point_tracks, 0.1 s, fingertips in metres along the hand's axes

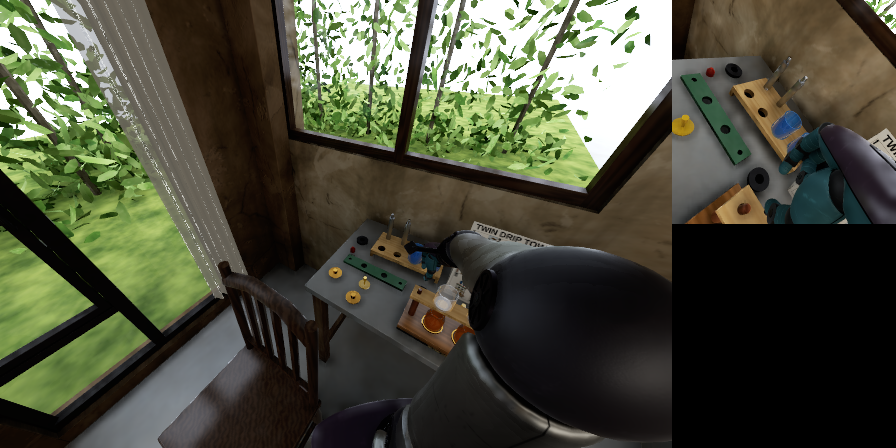R 271 143 679, 0 79 62, 15 -61 78, 17, tips 15 24 124, 15 69 125, 6 44 74, -10 40 66, -21 39 59. Base. Camera 1529, 0 -79 -62
0: (435.4, 240.9, 0.605)
1: (425.5, 274.9, 0.665)
2: (423.5, 265.4, 0.694)
3 thumb: (0.015, 0.024, 0.124)
4 index: (0.015, 0.069, 0.125)
5 middle: (0.006, 0.044, 0.074)
6 ring: (-0.010, 0.040, 0.066)
7 little: (-0.021, 0.039, 0.059)
base: (0.000, 0.000, 0.000)

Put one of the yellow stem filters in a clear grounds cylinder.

0: (410.5, 237.6, 0.652)
1: (403.1, 269.1, 0.714)
2: (402.5, 260.9, 0.741)
3 thumb: (0.015, 0.026, 0.124)
4 index: (0.015, 0.067, 0.126)
5 middle: (0.006, 0.044, 0.075)
6 ring: (-0.011, 0.040, 0.066)
